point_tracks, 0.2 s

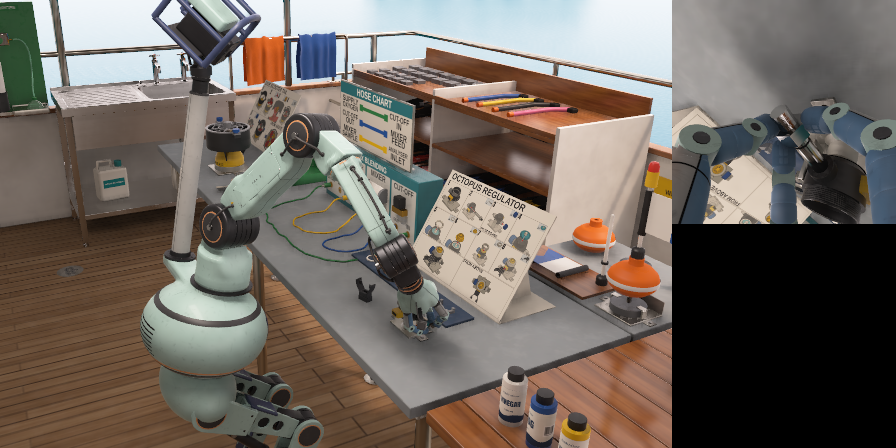R 224 230 1603, 39 65 65, -82 -7 56, 16, tips 0 -12 146, 20 11 146, -12 7 146. Base. Camera 883, 0 -92 -38
0: (414.5, 291.4, 1.525)
1: (437.6, 322.4, 1.593)
2: (423.7, 320.0, 1.613)
3: (0.000, -0.012, 0.146)
4: (0.020, 0.011, 0.146)
5: (-0.012, 0.007, 0.146)
base: (0.000, 0.000, 0.000)

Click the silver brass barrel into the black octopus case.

0: (413.0, 290.3, 1.529)
1: (433.2, 320.8, 1.602)
2: (425.0, 319.4, 1.614)
3: (0.001, -0.005, 0.143)
4: (0.009, 0.004, 0.140)
5: (-0.006, 0.004, 0.143)
